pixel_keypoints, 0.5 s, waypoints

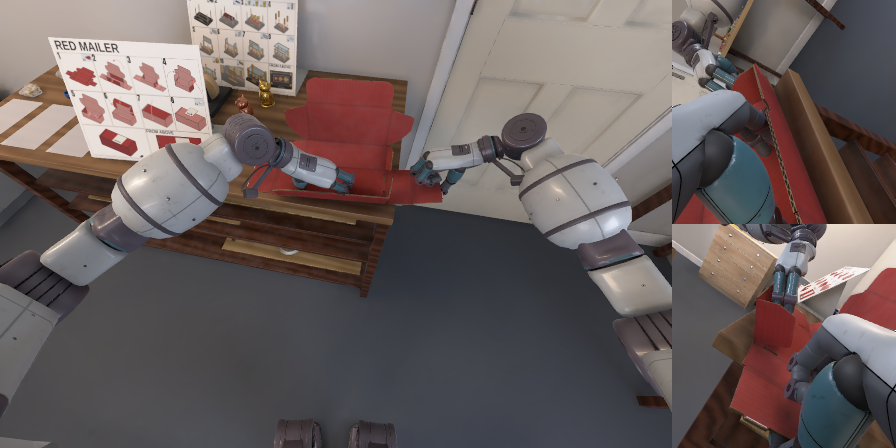R 234 -102 732, -34 47 81, -93 -28 -23, 5, tips 24 23 134, 29 44 90, 8 54 93. L -36 -99 714, 9 16 98, -99 -8 11, 102, tips 15 2 153, 28 -123 154, 6 -119 154. Base. Camera 1346, 0 -54 -84

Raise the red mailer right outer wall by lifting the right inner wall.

R607363413581418424575415427t500500500i500500501m500501500 L479426522463446518509452520t506502500i502502501m500500500 B500500500
